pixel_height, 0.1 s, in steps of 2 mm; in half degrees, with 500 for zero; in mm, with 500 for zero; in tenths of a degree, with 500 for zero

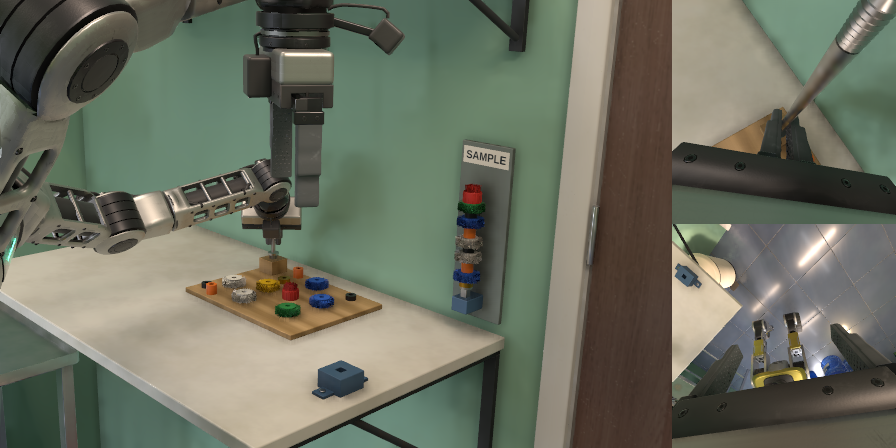R -36 175 782, 0 100 0, 24 0 -97, 110. L -111 483 1610, -2 71 70, 100 0 3, 7. Base. Camera 1402, 1 27 96, 100 -3 0

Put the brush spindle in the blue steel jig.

R292177613 L273226471500500500493 B500500500
